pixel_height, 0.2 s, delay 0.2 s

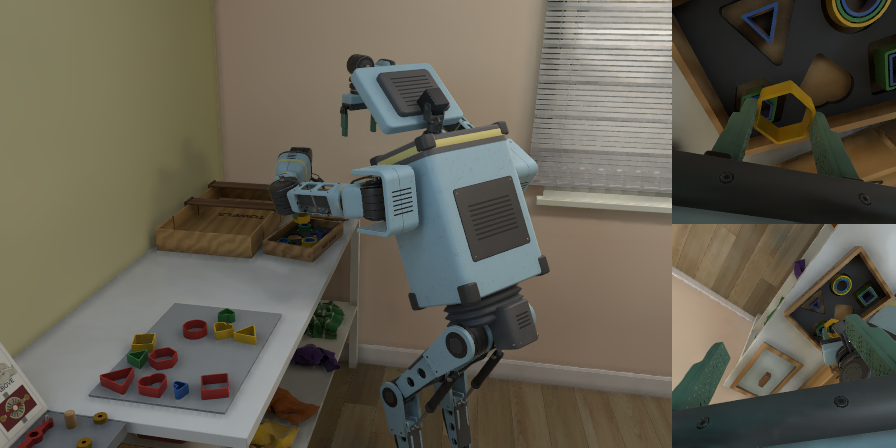R 79 430 2063, 0 100 0, -80 0 -60, 110. L -117 748 2135, 1 100 -1, -80 0 -60, 49. Base. Camera 841, 0 35 94, 100 -1 0

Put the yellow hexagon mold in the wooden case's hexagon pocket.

R358129411 L304213079500499501495 B500500500
